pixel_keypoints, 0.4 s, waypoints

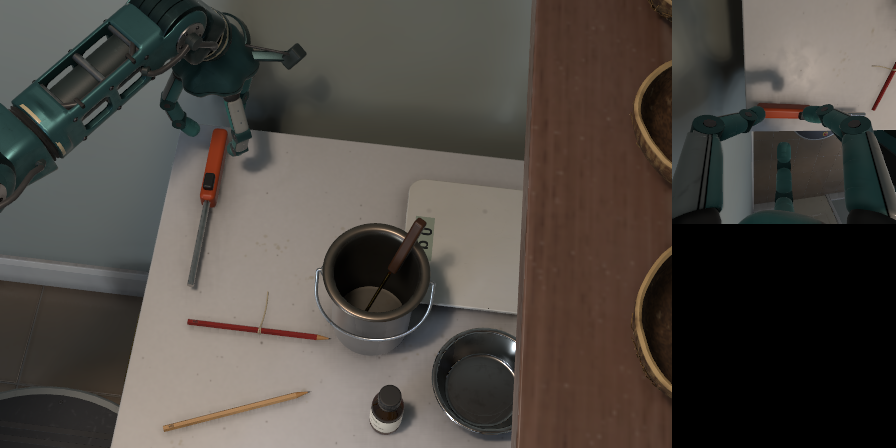R -141 -120 1280, -2 59 80, -50 69 -52, 52, tips 0 -34 152, 30 17 153, -30 17 152. Camera 1183, 2 -45 -90

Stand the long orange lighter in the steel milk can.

R383297549403369544375420547t500500500i501500500m500500500
